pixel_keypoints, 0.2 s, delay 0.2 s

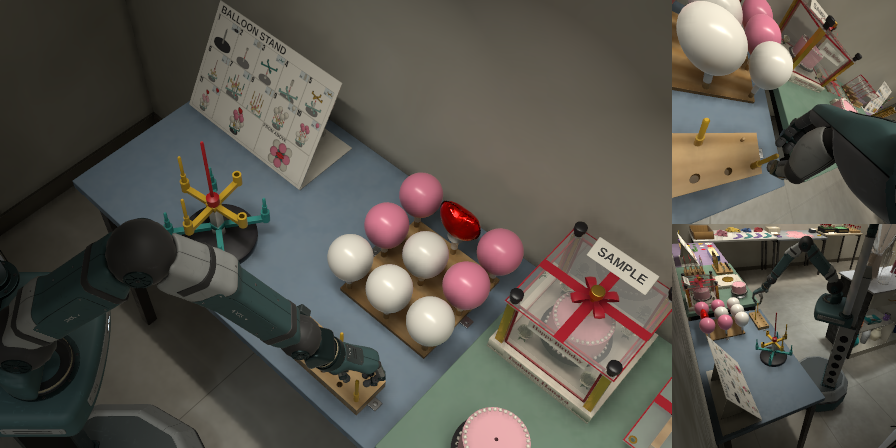R 40 301 1588, -4 58 81, 100 -2 6, 23, tips 15 28 124, 21 65 125, 4 66 125. Base. Camera 1597, 1 -58 -82

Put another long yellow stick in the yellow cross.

R523704527507744525531743525t500499500i500500500m500500500 B500500500
